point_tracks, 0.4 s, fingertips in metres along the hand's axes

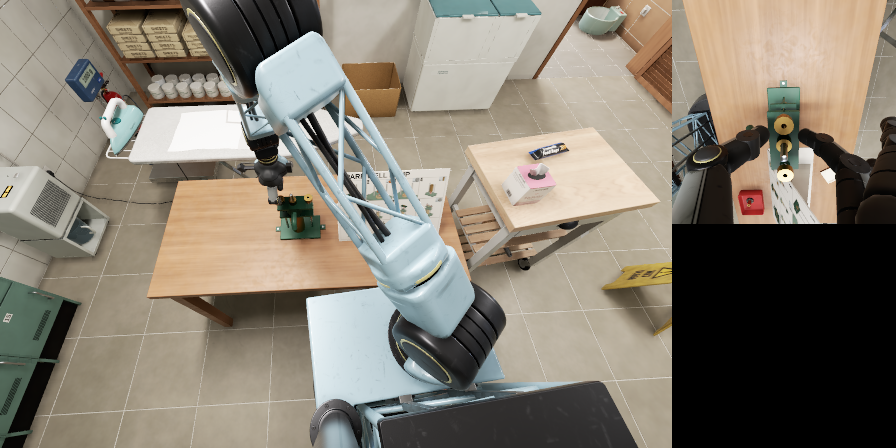R -202 -109 1002, 0 49 87, 2 -87 49, 37, tips 0 -31 176, 30 122 159, 0 29 178, -30 121 160. Base. Camera 1882, 0 -49 -87
0: (271.0, 169.8, 0.897)
1: (276.7, 198.9, 0.988)
2: (278.7, 185.5, 1.016)
3 thumb: (0.000, -0.031, 0.176)
4 index: (0.030, 0.122, 0.159)
5 middle: (0.000, 0.029, 0.178)
6 ring: (-0.030, 0.121, 0.160)
base: (0.000, 0.000, 0.000)

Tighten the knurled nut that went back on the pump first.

0: (274.7, 159.7, 0.857)
1: (281.3, 191.3, 0.947)
2: (281.5, 177.2, 0.976)
3 thumb: (0.000, -0.032, 0.175)
4 index: (0.030, 0.124, 0.158)
5 middle: (0.000, 0.030, 0.178)
6 ring: (-0.030, 0.124, 0.157)
